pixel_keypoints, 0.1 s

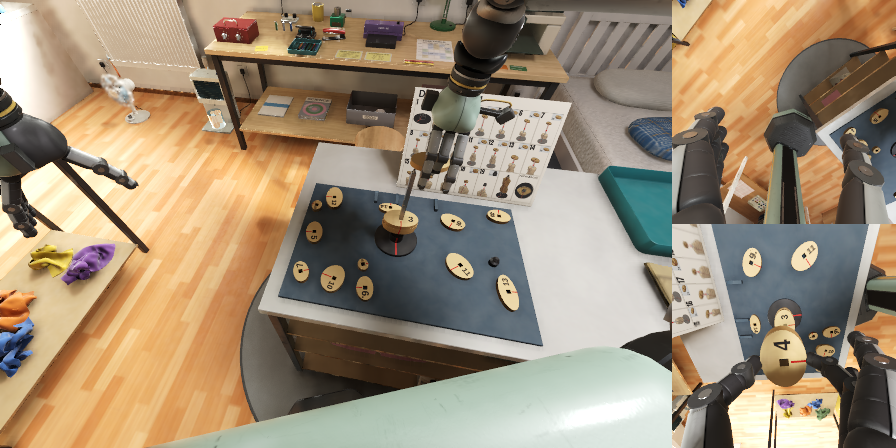R 198 -136 587, -9 60 79, -15 78 -61, 48, tips 0 -34 145, 23 78 145, 0 32 147, -23 78 145. L -425 -40 474, 0 61 79, 82 -45 35, 126, tips 0 76 145, 23 -74 147, 0 -74 147, -23 -74 147. Base. Camera 681, 0 -61 -79

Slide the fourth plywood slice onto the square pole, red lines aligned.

R604324513581393503582417519t500508499i500500500m500489498r500500500 L181371501 B500500500
